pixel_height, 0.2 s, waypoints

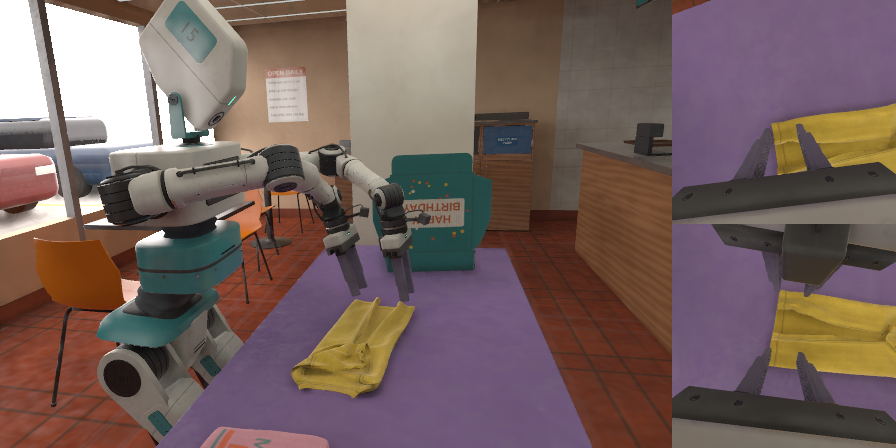R 43 467 1188, 29 95 -12, -38 0 -92, 47. L 167 466 1139, 16 99 -6, -38 0 -92, 46. Base. Camera 529, -1 23 97, 100 4 0

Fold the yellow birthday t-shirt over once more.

R358287062500500500500 L406291063500500500500 B500500500
